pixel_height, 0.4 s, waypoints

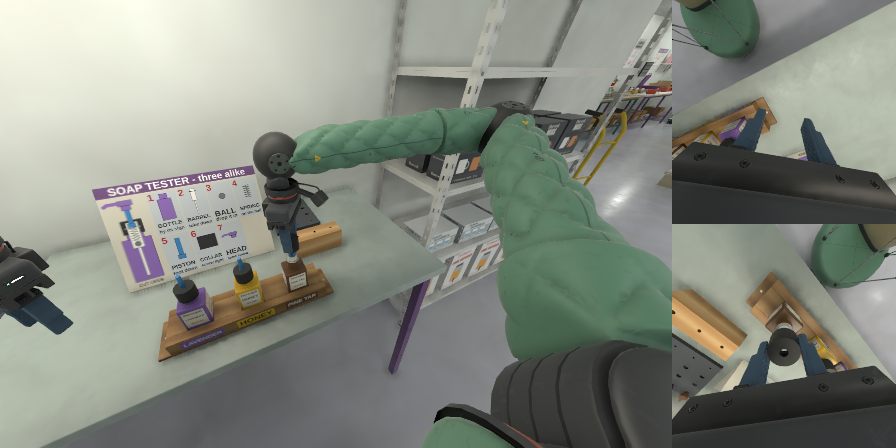R -110 349 422, 1 100 0, -9 0 -100, 39. L -454 327 199, 0 100 0, -98 1 20, 51. Base. Camera 539, 0 58 82, 100 0 0

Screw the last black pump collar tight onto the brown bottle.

R291250159500500500492 L044320212 B500500500
